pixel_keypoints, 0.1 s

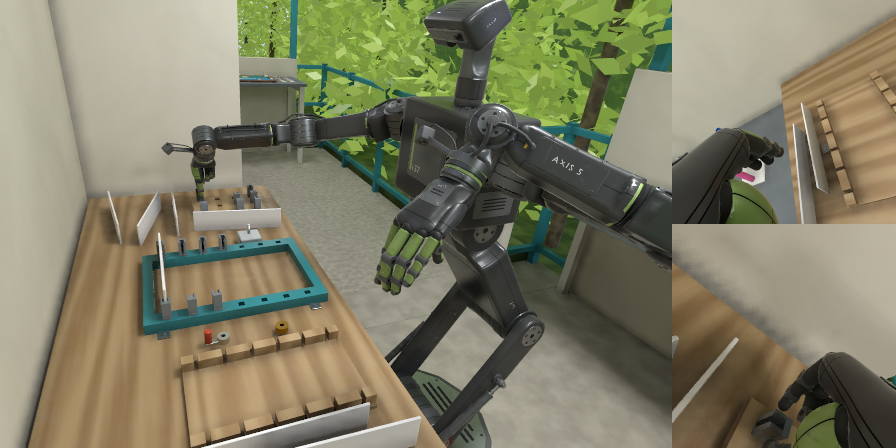R -444 -109 1407, -6 90 43, -38 -42 83, 17, tips 15 25 125, 15 69 125, 7 44 74, -10 40 66, -21 39 60. L 113 64 641, -6 90 43, 79 -22 57, 96, tips 15 12 123, 21 -106 124, 4 -106 125, -13 -107 122, -28 -104 102. Base. Camera 1434, 7 -90 -43

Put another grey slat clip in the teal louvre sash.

R361397501365453501363447501t500500500i499500500m500500500r500500500l501500500 L586451500600547500546580500 B500500500
